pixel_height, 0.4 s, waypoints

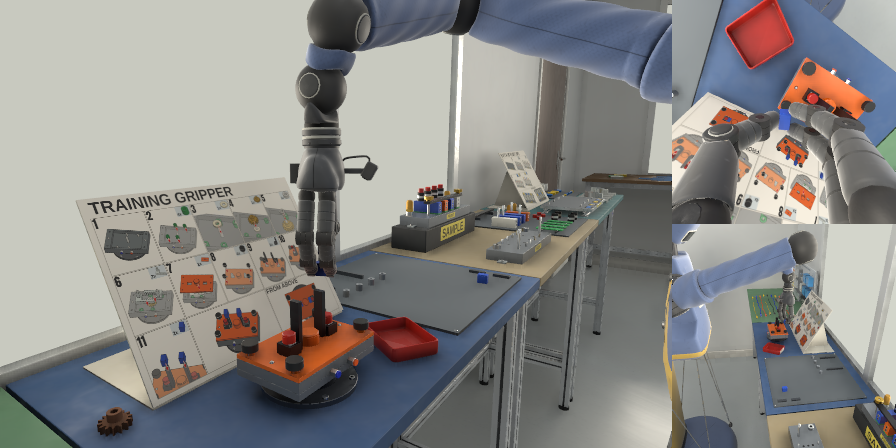R -22 192 701, 0 100 -4, -19 -4 -98, 9, tips 0 -16 177, 15 16 178, -15 16 178. Base. Camera 342, 0 19 98, 100 1 0

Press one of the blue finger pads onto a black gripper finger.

R293261170499537500491t500508497i500495498m500494498 B500500500
